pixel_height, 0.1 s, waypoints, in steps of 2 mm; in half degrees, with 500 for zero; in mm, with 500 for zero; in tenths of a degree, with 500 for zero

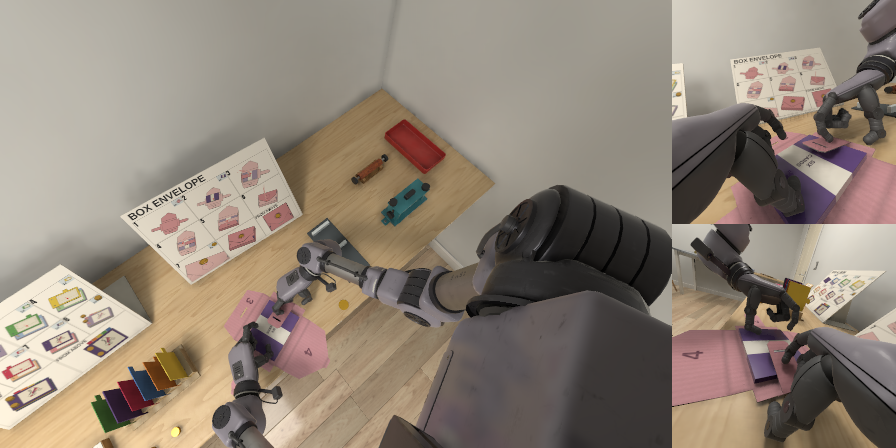R -134 956 117, -7 91 -40, -92 -21 -32, 36, tips 16 11 114, 24 81 115, 5 43 74, -11 40 66, -27 38 59. L -217 939 32, 20 78 59, 55 40 -73, 35, tips 17 -12 114, 24 -82 116, 5 -43 75, -11 -40 66, -27 -38 60. Base. Camera 1768, 0 93 38, 100 0 0

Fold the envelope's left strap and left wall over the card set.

R290310404499500495501t500500500i500501500m500500499r500500500l500500500 L261335414500500500503t498502501i501500500m500500500r500500501l500500500 B500500500
